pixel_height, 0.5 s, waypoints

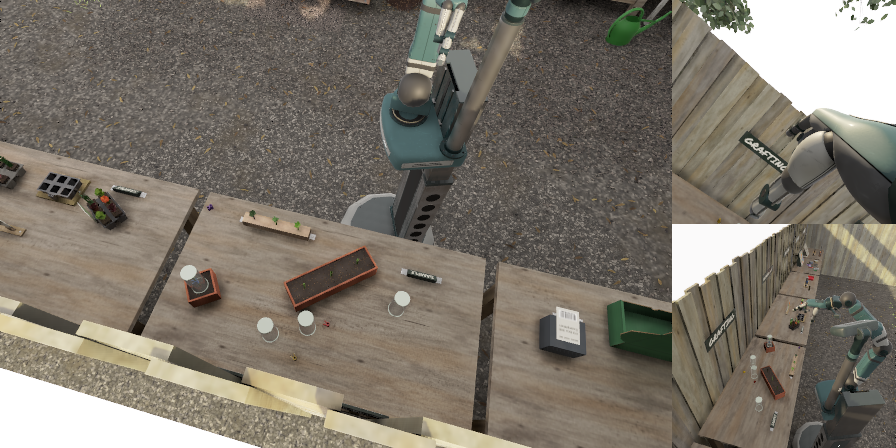R 204 476 600, -9 88 -47, -24 -48 -84, 72, tips 15 -12 123, 15 105 124, 6 43 75. Base. Camera 1376, 2 89 46, 100 -2 0

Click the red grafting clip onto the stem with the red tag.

R441052900500500500499t500500500i500500500m500500500 B507500479
